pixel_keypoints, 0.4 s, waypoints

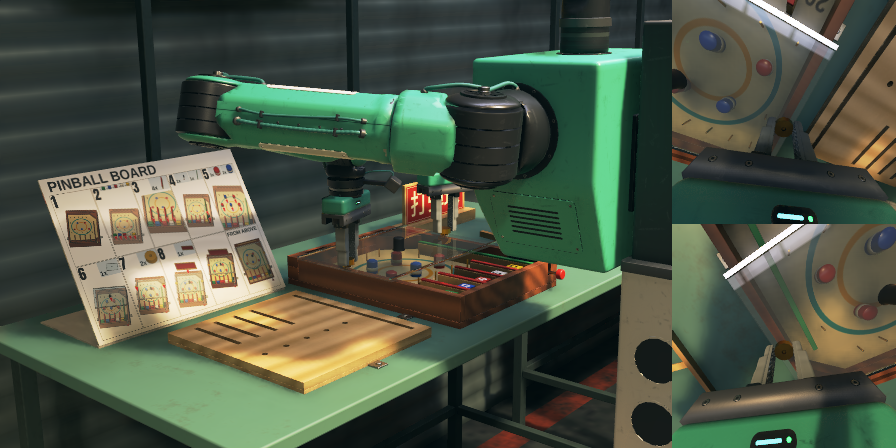R 229 4 1933, 2 97 23, -88 13 -45, 27. L 22 62 1717, 2 97 23, -47 21 -86, 25. Base. Camera 519, -2 -97 -23

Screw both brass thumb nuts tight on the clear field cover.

R607418500611502493603501509 L508454501505548512515547490 B500500500
